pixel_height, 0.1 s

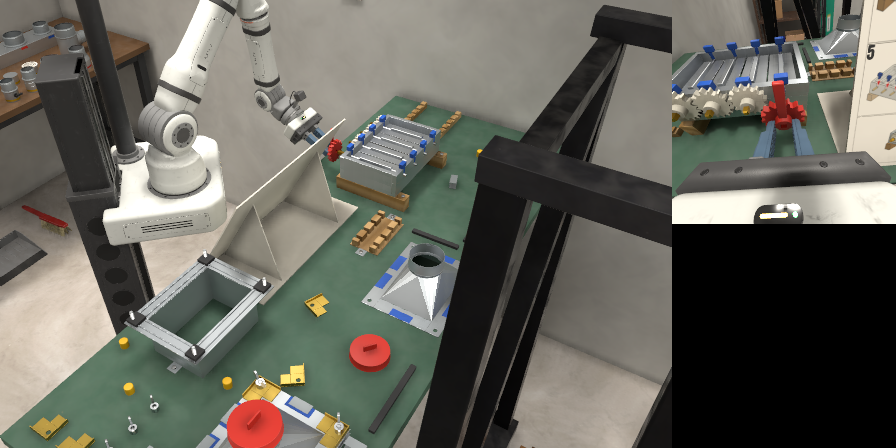R -32 963 1486, 73 50 -47, -54 1 -84, 22. Base. Camera 1051, -1 64 77, 100 1 0

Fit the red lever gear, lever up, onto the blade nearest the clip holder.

R329148088500500500478 B500500500
